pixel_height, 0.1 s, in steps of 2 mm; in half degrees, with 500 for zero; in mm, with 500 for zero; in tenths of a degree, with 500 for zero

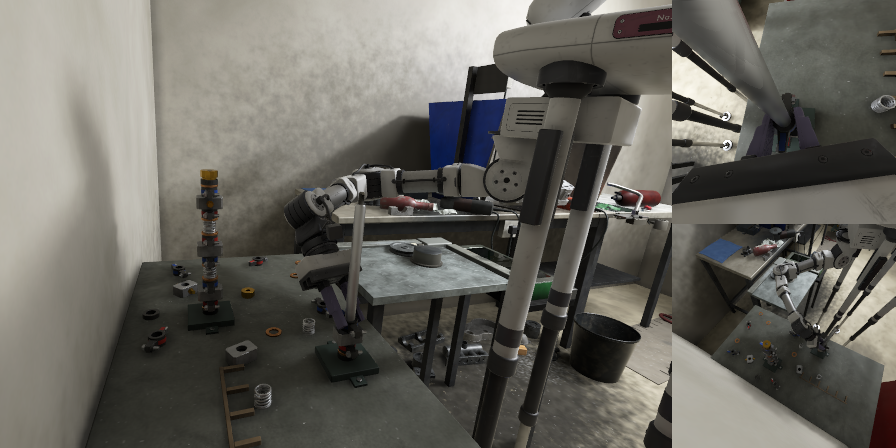R 48 318 583, 43 71 -56, -79 0 -61, 28. Base. Camera 1167, 2 25 97, 100 -8 0

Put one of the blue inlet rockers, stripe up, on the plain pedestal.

R347318423500500500519 B500500500
